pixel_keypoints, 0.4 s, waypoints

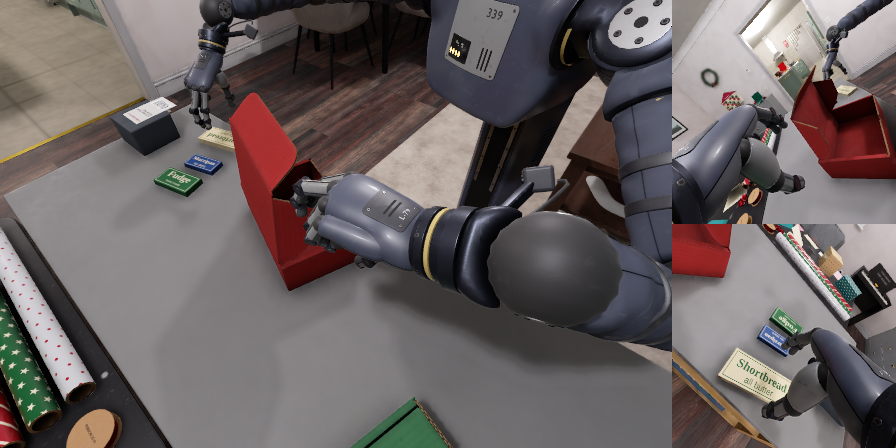R -292 -277 840, 4 65 76, -45 69 -57, 87, tips 15 -4 124, 24 98 126, 6 98 126, -10 41 66, -21 39 60. L -1 9 390, -38 33 86, 70 71 4, 75, tips 15 -1 124, 24 -92 126, 6 -91 125, -10 -40 66, -21 -39 60. Base. Camera 526, -5 -66 -75

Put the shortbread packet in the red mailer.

R368271516397327511372357517t500506501i500496500m500496500r500500500l500500500 L552446501528555501469465500t499501500i500500500m500500500l500500500 B500500500
